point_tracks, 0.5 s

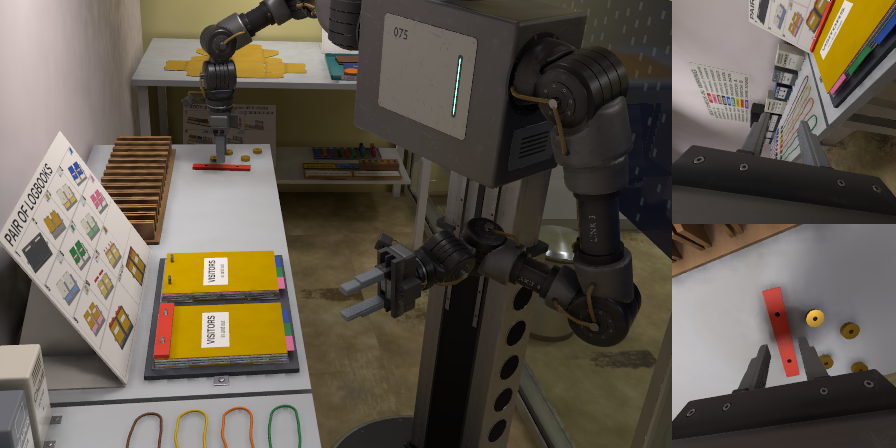R -293 -179 1908, -5 89 46, -4 -46 89, 40. L 21 123 1182, -82 31 -48, 3 86 50, 40. Base. Camera 1616, 5 -89 -46
0: (219.4, 108.3, 1.853)
1: (219.5, 157.6, 1.882)
2: (221.7, 148.8, 1.935)
10: (406.8, 274.3, 1.239)
11: (348.8, 315.4, 1.197)
12: (347.8, 284.8, 1.167)
base: (0.000, 0.000, 0.000)

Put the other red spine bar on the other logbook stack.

0: (219.9, 117.8, 1.865)
1: (219.8, 166.6, 1.894)
2: (222.1, 157.6, 1.947)
10: (406.7, 274.4, 1.240)
11: (348.7, 315.5, 1.197)
12: (347.8, 284.9, 1.167)
